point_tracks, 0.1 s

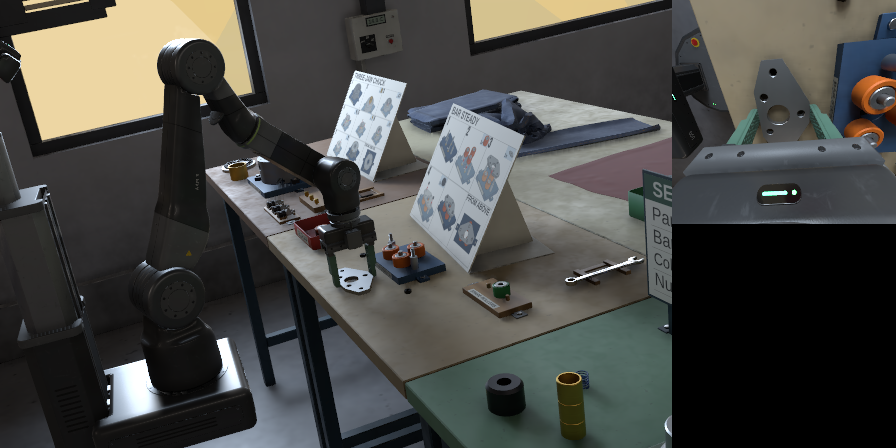R 39 111 1747, 16 93 33, 93 -26 27, 72. Base. Camera 697, -17 -93 -33
0: (344.5, 222.5, 1.708)
1: (333.5, 280.7, 1.735)
2: (373.1, 268.9, 1.759)
base: (0.000, 0.000, 0.000)

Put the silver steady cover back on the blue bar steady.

0: (343.0, 211.9, 1.700)
1: (334.2, 269.9, 1.728)
2: (369.6, 259.5, 1.751)
